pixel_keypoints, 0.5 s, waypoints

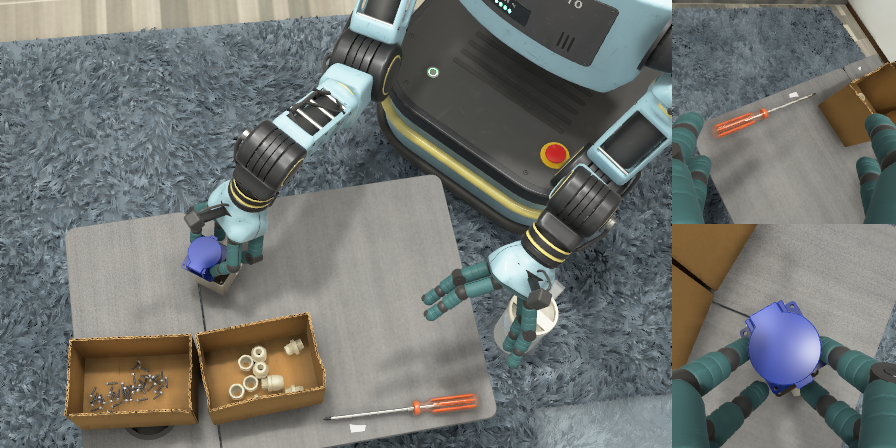R -167 36 1359, -39 55 74, -55 -78 29, 38, tips 18 -27 131, 19 28 132, -19 20 130, -19 -20 129. L 180 136 1257, -55 74 39, -83 -49 -25, 112, tips 19 66 131, 19 -66 131, -19 -66 131, -19 66 131. Camera 1632, 5 -37 -93

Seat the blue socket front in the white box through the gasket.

R419460510399549511383513508t500506499i500492499m500500500r500499501 L693554500
